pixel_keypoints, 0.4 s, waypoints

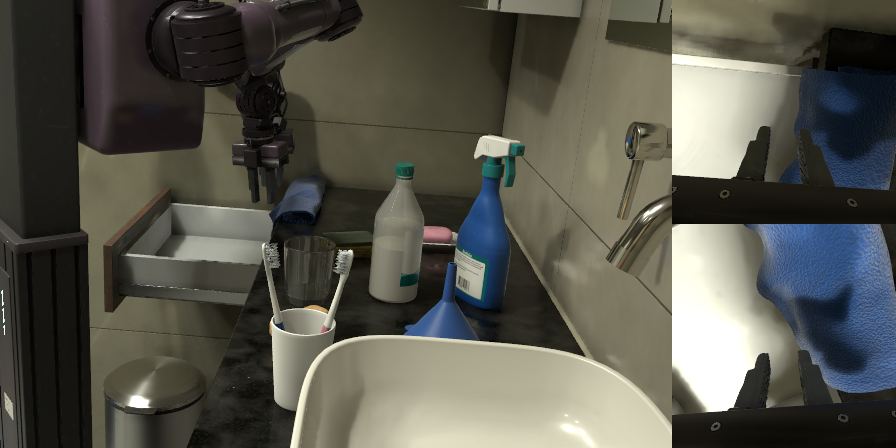R -156 -58 1628, 4 95 32, 93 9 -37, 26. L -150 -102 1774, 2 91 42, 100 -1 -4, 26. Base. Camera 604, 7 -95 -29

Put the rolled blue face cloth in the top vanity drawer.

R422360496410439497433445495 L431346496443420497420418496 B500500500
